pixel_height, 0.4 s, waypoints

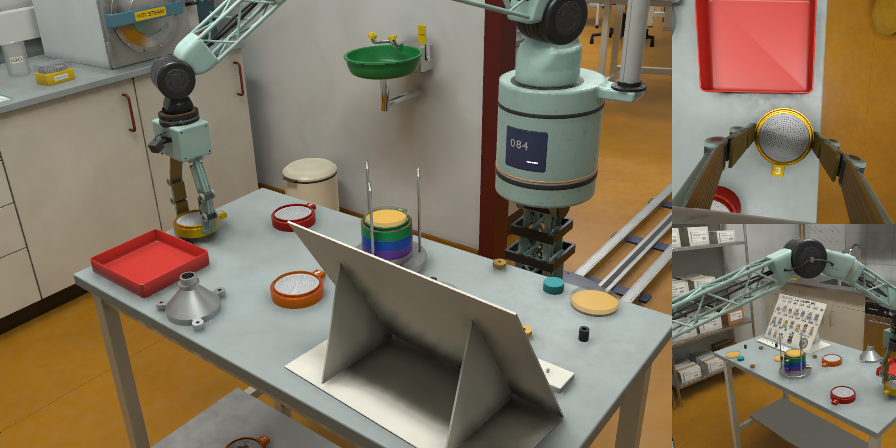R -384 709 1545, -1 100 0, -66 0 75, 107. Base. Camera 756, -3 44 90, 100 6 0

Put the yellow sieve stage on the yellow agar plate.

R230186137500491499494
